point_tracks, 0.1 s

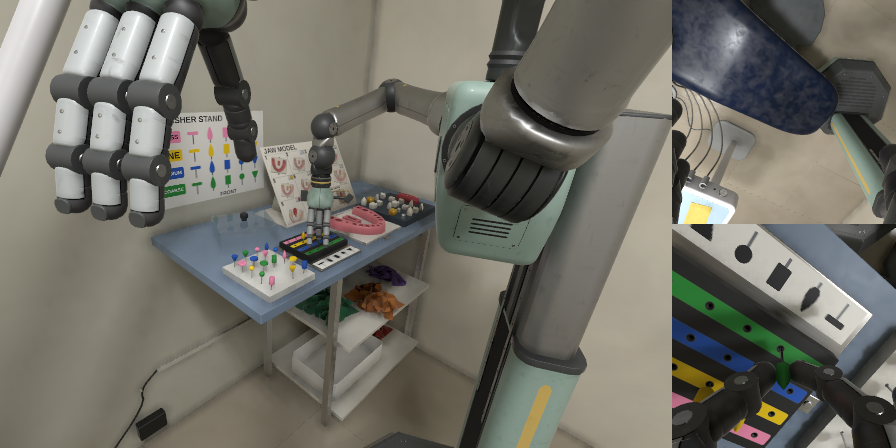R -51 30 1067, -5 96 28, 0 28 -96, 7, tips 0 -14 145, 23 83 143, 0 11 147, -23 83 143. L -100 -44 250, -7 92 39, 25 -36 90, 126, tips 0 76 145, 23 -74 147, 0 -74 147, -23 -74 147. Base. Camera 520, 7 -92 -39
0: (319.5, 194.0, 1.033)
1: (318.2, 231.7, 1.080)
2: (317.8, 234.4, 1.054)
3: (0.000, -0.014, 0.145)
4: (0.023, 0.083, 0.143)
5: (0.000, 0.011, 0.147)
6: (-0.023, 0.083, 0.143)
10: (175.3, -45.2, 0.204)
11: (243.5, 143.9, 0.316)
12: (108.4, 188.2, 0.185)
13: (0.000, 0.076, 0.145)
14: (0.023, -0.074, 0.147)
15: (0.000, -0.074, 0.147)
16: (-0.023, -0.074, 0.147)
base: (0.000, 0.000, 0.000)

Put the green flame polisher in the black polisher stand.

0: (318.8, 195.8, 1.036)
1: (317.5, 233.6, 1.080)
2: (317.2, 235.7, 1.060)
3: (0.000, -0.008, 0.143)
5: (0.000, 0.002, 0.143)
10: (175.5, -45.2, 0.204)
11: (243.4, 143.8, 0.316)
12: (108.3, 188.0, 0.185)
